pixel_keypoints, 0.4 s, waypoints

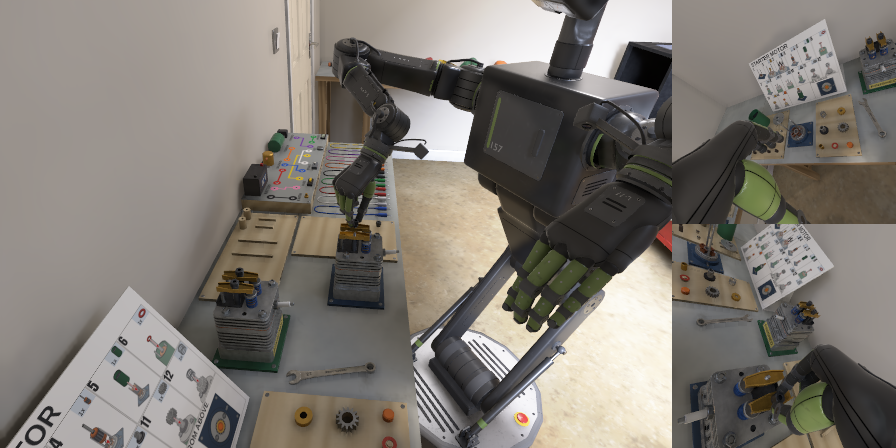R 43 -10 861, -3 84 55, -75 34 -57, 1, tips 14 36 124, 16 59 126, 7 45 63, -10 41 56, -22 41 52. L 252 78 451, -2 83 56, 90 -23 36, 96, tips 15 12 123, 21 -106 124, 4 -106 125, -13 -107 122, -28 -104 102. Base. Camera 652, 2 -83 -56

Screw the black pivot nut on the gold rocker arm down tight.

R522420496523492491516492506t503514495i503483493m500500500r500502499l500501499 L755468498746578499677621499 B500500500
